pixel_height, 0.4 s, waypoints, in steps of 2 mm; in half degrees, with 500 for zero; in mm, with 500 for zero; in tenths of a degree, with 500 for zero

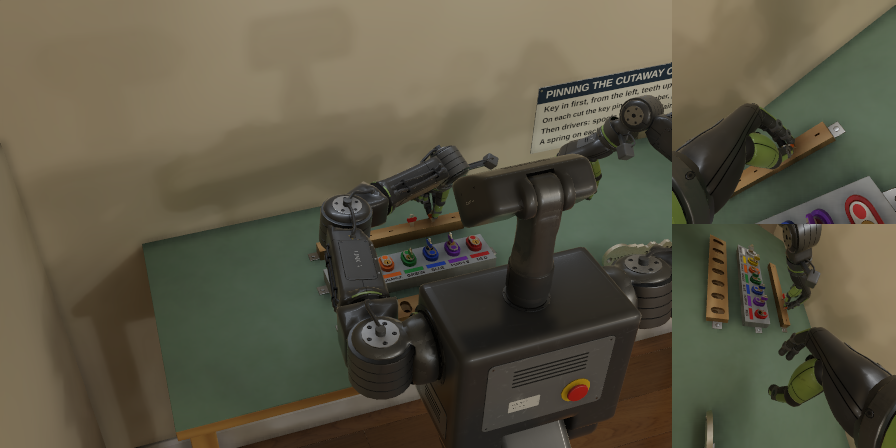R 451 1041 1382, 1 100 0, -95 1 32, 50, tips 15 14 124, 24 79 125, 6 79 125, -10 40 66, -21 39 60. L 176 1141 1458, 1 100 0, 28 -1 -96, 0, tips 15 -39 124, 24 -52 126, 7 -53 125, -10 -41 62, -21 -40 56. Base. Camera 1998, -2 63 78, 100 4 0

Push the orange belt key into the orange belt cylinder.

R571191478500500500499t500500500i500501500m500500500r500500500l500500500 L434205435500500500500t502482493i498510495m499508496r499500495l500499497 B500500500
